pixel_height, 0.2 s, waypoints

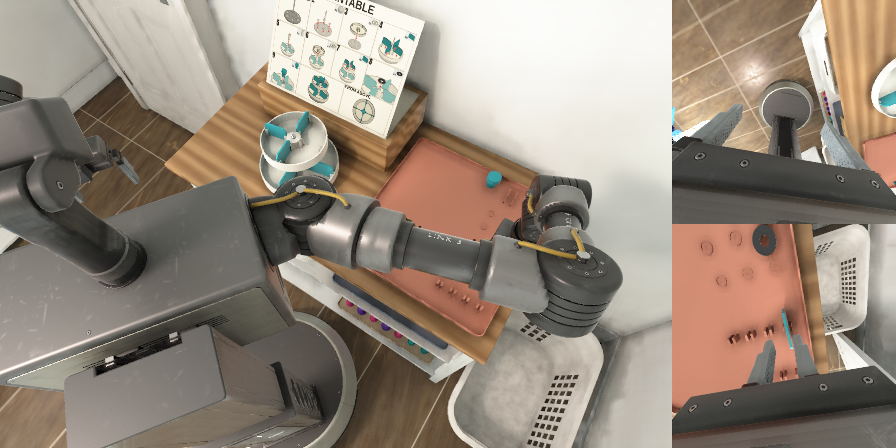R 353 914 359, -1 100 0, 81 1 -59, 26. L -531 692 455, 0 100 0, 94 0 35, 110. Base. Camera 1003, -5 89 45, 100 6 0

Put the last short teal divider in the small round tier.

R507261078500499499500 L105186312 B500500500
